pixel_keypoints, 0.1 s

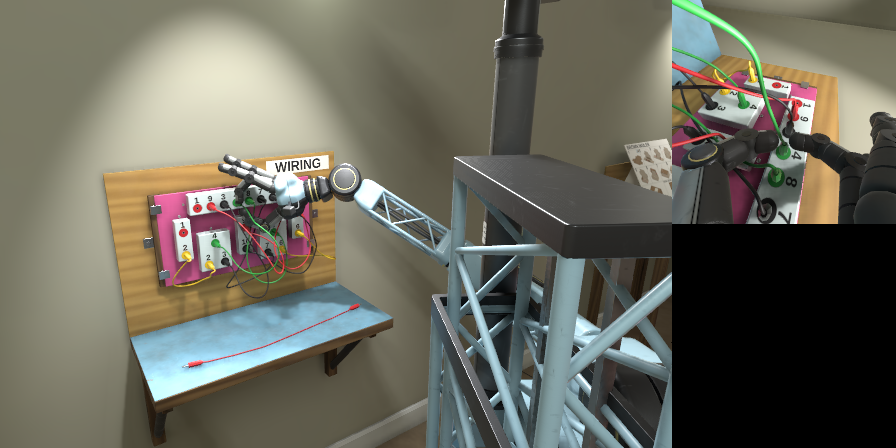R -246 -44 1143, -98 21 7, -22 -89 -41, 11, tips 0 -19 157, 30 114 165, 0 16 159, -30 117 163. Base. Camera 1342, -1 -96 -29

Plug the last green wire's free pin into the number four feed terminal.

R456459492413486494408461489t500494502i500511491m500506501r500505495
